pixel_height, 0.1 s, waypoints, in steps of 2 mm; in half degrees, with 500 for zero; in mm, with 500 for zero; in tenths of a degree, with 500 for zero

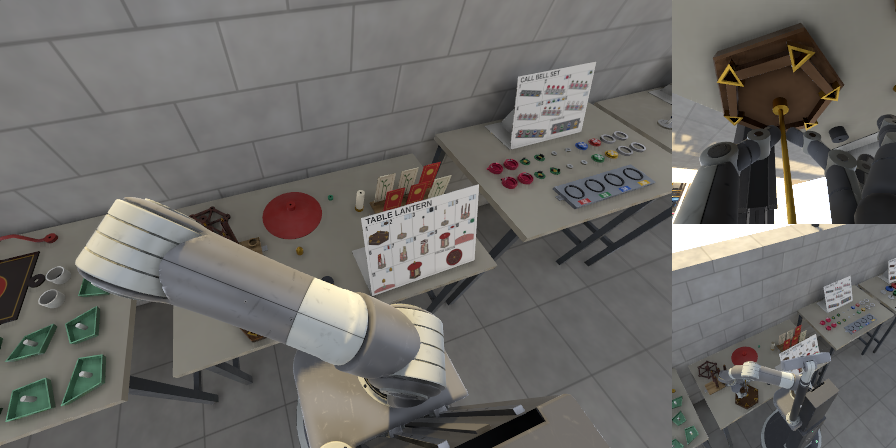R -246 827 310, 48 87 -14, 47 -12 87, 6, tips 0 -16 174, 30 120 161, 0 13 176, -30 115 165. Base. Camera 1680, 0 81 58, 100 0 0

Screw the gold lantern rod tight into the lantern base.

R258301410501486500494t500521490i500495504m500466480r500498501 B501500500
